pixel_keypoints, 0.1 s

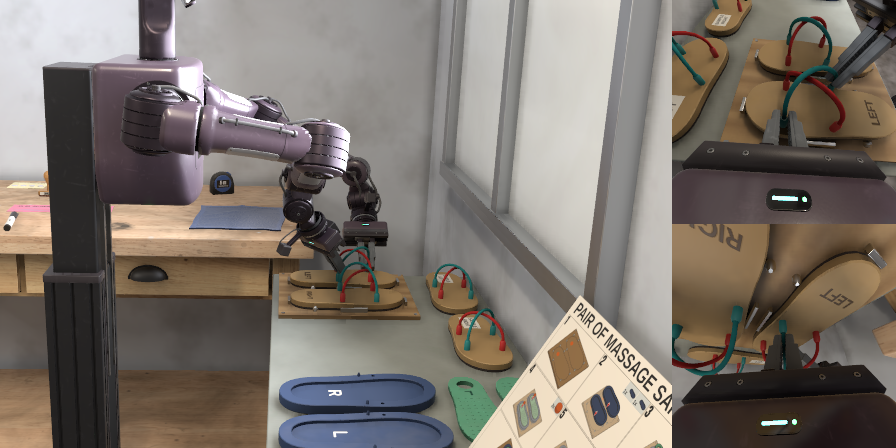R 6 99 1891, 43 69 58, -62 -23 75, 5. L 78 101 1969, 4 79 -61, -100 -1 -8, 11. Base. Camera 657, 4 -96 -26

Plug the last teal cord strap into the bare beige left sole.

R479510500509567494494558506 L527503499519561499542561500 B500500500
